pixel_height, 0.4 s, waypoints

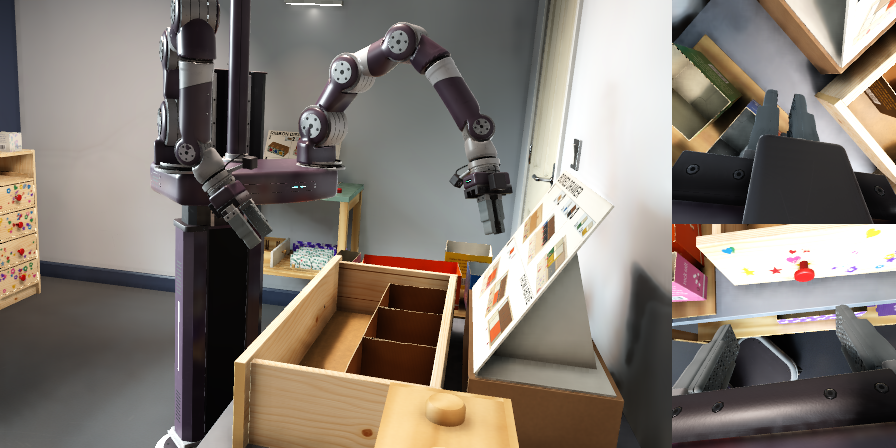R -146 307 1269, 64 76 -8, -13 0 -99, 94. L 364 273 1316, 17 91 -37, -91 0 -41, 14. Base. Camera 498, 1 21 98, 100 -6 0

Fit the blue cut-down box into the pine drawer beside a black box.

R258234191500500500500 L488237176503554499500 B500500500
